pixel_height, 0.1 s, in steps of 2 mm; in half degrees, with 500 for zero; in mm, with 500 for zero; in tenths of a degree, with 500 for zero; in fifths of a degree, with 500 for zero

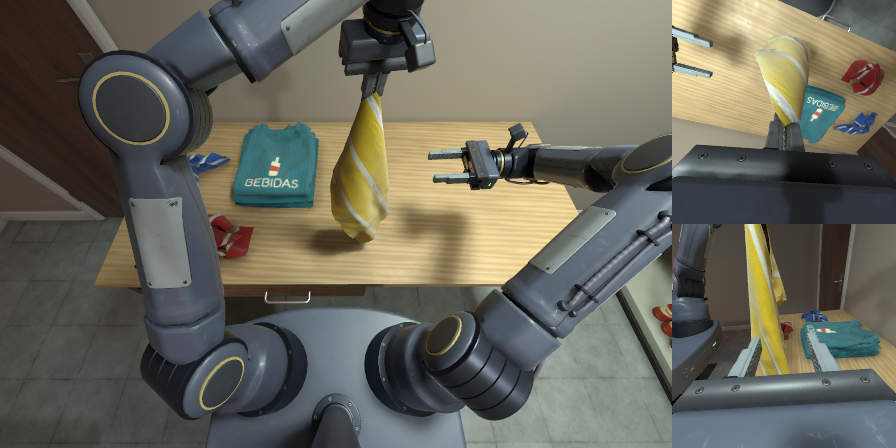R 233 490 432, -100 7 0, 0 0 100, 59. L 56 301 411, -7 99 14, -97 -4 -23, 2. Base. Head 0 60. Camera 1591, 0 87 49, 100 0 0

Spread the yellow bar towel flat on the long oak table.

R435166550 L364101644505484506498 B500500500 E500500
